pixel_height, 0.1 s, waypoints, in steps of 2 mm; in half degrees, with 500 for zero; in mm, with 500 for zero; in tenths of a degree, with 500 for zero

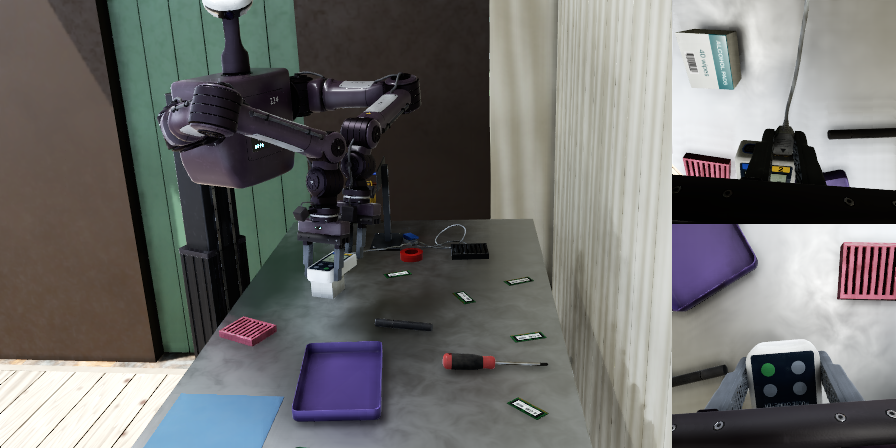R -73 607 1518, -9 98 -18, -87 0 49, 65. L 0 600 1618, -12 97 -22, 88 0 -48, 19. Base. Camera 1585, -2 31 95, 100 7 0

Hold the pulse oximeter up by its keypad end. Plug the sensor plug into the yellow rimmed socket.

R324271490502498499490 L351252494497501502491 B501500500
